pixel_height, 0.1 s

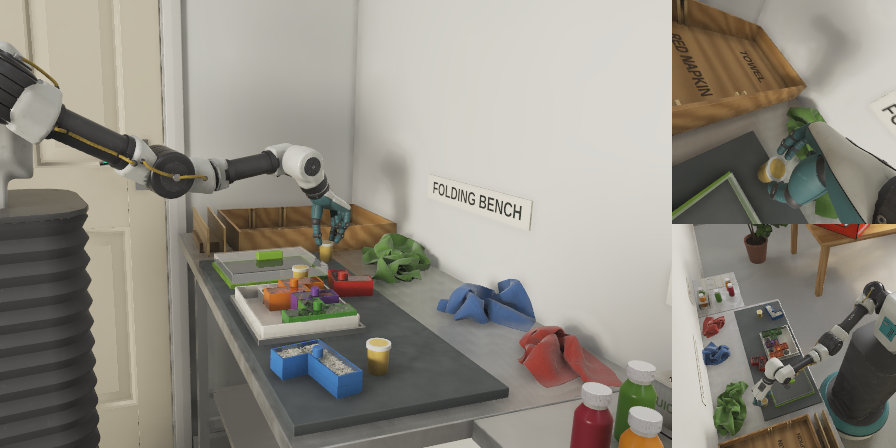R -12 348 1443, 0 100 0, 67 0 75, 39, tips 15 19 125, 24 72 126, 6 72 126, -10 40 66, -21 39 59. Base. Camera 421, 1 21 98, 100 -3 0

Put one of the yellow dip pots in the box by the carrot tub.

R326240065500500499480t500505500i500494500m500494500r500501500l500500500 B500500500
